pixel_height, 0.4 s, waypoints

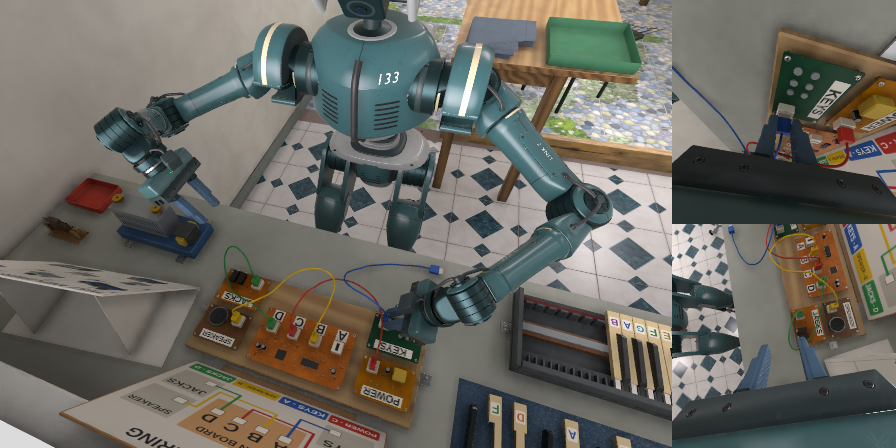R -300 550 472, 47 87 -16, -33 0 -94, 38. L 77 712 292, -54 82 19, -32 1 -95, 19. Base. Camera 770, -4 79 61, 100 5 0

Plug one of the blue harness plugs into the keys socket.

R206209220 L389322038500500499490 B500500500
